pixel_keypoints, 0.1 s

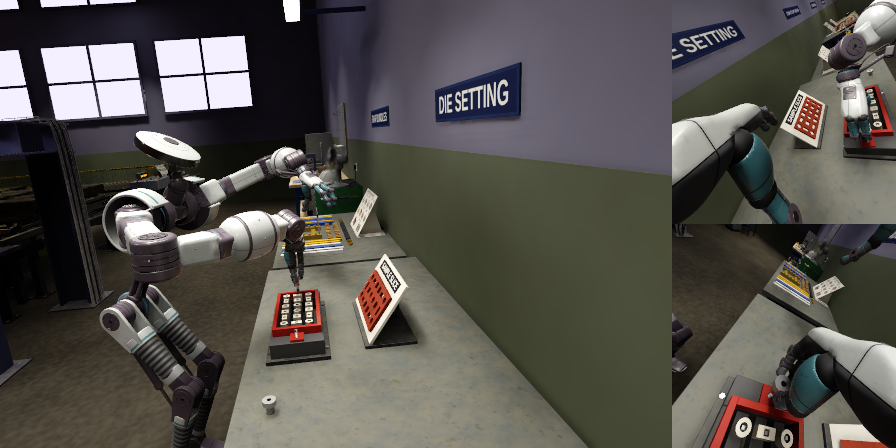R -147 193 1548, 8 97 22, 10 -22 97, 23, tips 23 37 153, 34 82 155, 9 78 154. L -77 -61 1734, 20 98 6, -62 7 78, 119, tips 21 37 138, 30 -152 138, 5 -152 139. Base. Camera 1497, -8 -97 -22

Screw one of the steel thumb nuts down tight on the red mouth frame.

R457530500460578505461574495t502516496i498491497m499493497 L475434500t500500500i500500499m500500500 B500500500
